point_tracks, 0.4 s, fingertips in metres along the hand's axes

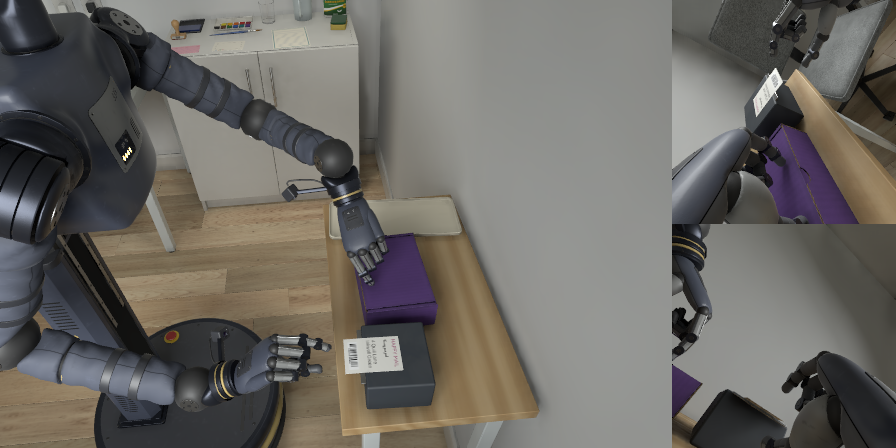R -29 223 757, 97 13 18, 22 -72 -66, 34, tips 15 13 124, 15 80 125, 7 43 74, -10 41 66, -22 40 59. L 61 82 899, 35 67 66, -11 -67 74, 40, tips 15 -9 124, 15 -84 126, 7 -44 74, -10 -41 66, -21 -39 60. Base. Camera 755, -4 -73 -68
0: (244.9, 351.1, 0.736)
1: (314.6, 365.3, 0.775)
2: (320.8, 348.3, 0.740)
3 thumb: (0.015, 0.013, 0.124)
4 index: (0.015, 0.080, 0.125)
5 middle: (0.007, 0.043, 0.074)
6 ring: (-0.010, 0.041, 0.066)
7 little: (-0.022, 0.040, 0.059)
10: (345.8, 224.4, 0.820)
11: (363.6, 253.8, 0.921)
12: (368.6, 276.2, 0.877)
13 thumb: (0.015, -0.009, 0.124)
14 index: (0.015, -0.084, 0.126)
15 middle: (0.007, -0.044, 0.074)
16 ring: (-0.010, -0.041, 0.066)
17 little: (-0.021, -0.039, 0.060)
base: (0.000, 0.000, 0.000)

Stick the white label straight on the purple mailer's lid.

0: (259.8, 350.3, 0.736)
1: (330.1, 361.2, 0.768)
2: (334.3, 351.0, 0.747)
3 thumb: (0.015, 0.029, 0.124)
4 index: (0.015, 0.067, 0.125)
10: (345.9, 225.9, 0.819)
11: (363.6, 255.1, 0.921)
12: (368.8, 277.5, 0.877)
13 thumb: (0.015, -0.009, 0.125)
14 index: (0.015, -0.085, 0.126)
17 little: (-0.021, -0.039, 0.059)
